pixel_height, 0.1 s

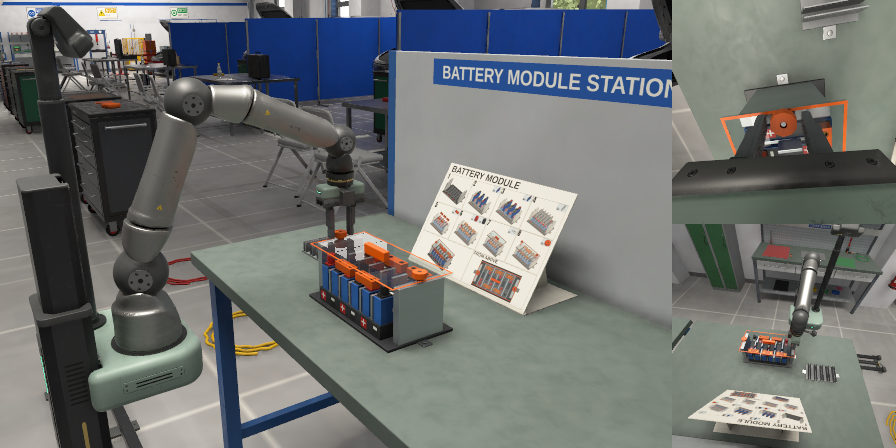R 3 476 1414, -1 100 0, 88 1 47, 42. Base. Camera 634, -1 31 95, 100 2 0

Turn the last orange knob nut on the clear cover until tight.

R340230158500447499500 B500500500
